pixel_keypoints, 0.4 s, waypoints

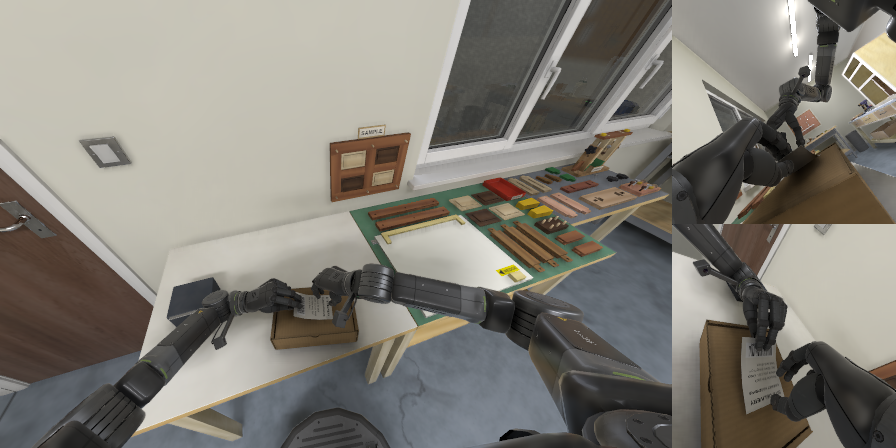R -30 213 647, -12 67 73, -79 -51 34, 26, tips 15 26 125, 23 67 126, 6 68 125, -10 40 66, -22 39 60. L -111 229 638, 88 29 38, -46 68 56, 0, tips 15 -42 124, 24 -53 125, 7 -52 125, -10 -43 56, -22 -42 51. Base. Camera 708, 0 -74 -67

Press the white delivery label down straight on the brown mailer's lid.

R488586533489622531480610526t500500500i500500500m500500500r500501499l500501500 L418608499459622503463615495t501491497i499506498m499508496r500500500l500500500 B500500500
